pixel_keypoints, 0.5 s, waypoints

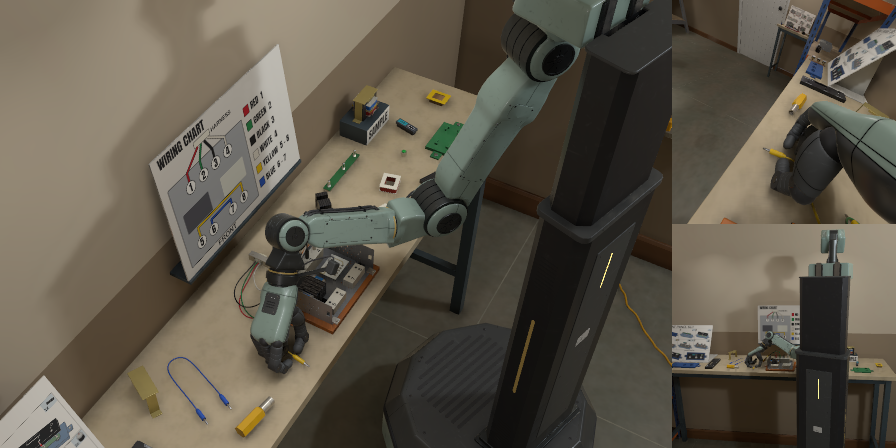R -86 272 1761, 23 76 61, -49 63 -60, 8, tips 22 37 129, 24 76 131, 8 52 89, -13 48 80. Base. Camera 1472, 0 -69 -73

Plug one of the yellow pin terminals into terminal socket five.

R440639500459694499454706501t500505500i501495500m500500500r500500500 B500500500
